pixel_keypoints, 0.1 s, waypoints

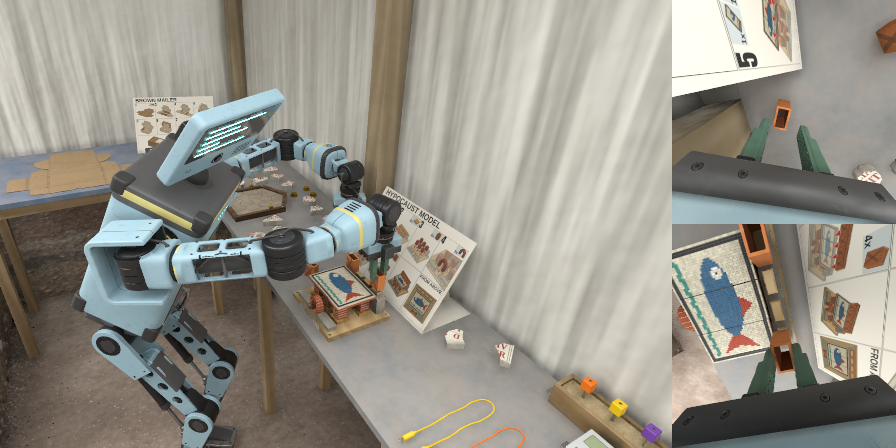R 121 144 1291, -3 88 48, 87 -22 44, 23. L 43 7 1625, -3 88 47, -99 2 -12, 38. Base. Camera 1738, 4 -88 -48

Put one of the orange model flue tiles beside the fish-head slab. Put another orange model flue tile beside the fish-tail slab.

R544518499536575501546570498 L514457503504503502520502502 B500500500
